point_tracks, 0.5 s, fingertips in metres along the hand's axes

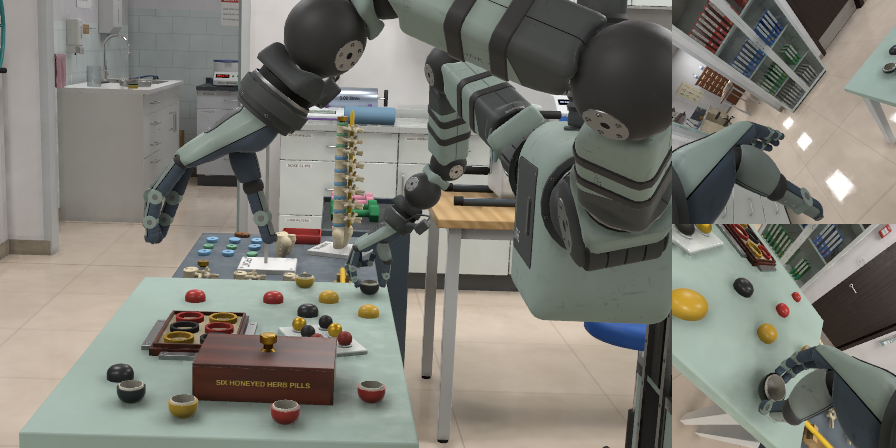R 64 110 1840, -2 98 19, -100 -3 4, 34, tips 13 14 105, 20 61 106, 5 61 106, -9 34 55. L -110 6 861, -3 98 19, 100 4 -3, 81, tips 13 10 103, 18 -89 104, 3 -89 105, -11 -90 102. Base. Camera 482, 3 -98 -19
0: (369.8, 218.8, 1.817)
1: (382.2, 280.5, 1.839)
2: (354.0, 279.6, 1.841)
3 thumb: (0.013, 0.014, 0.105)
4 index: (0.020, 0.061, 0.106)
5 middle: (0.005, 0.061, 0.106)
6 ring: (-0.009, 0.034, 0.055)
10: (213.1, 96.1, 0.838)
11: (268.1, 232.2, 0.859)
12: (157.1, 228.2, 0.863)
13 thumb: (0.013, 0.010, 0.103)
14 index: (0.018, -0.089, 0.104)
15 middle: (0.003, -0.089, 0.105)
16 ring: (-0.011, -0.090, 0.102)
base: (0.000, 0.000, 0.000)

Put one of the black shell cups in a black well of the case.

0: (345.5, 191.2, 1.760)
1: (353.7, 255.0, 1.782)
2: (334.3, 254.4, 1.783)
3 thumb: (0.014, 0.028, 0.103)
4 index: (0.019, 0.054, 0.104)
5 middle: (0.005, 0.055, 0.103)
6 ring: (-0.009, 0.034, 0.052)
10: (212.9, 96.3, 0.838)
11: (268.0, 232.4, 0.859)
12: (156.9, 228.4, 0.862)
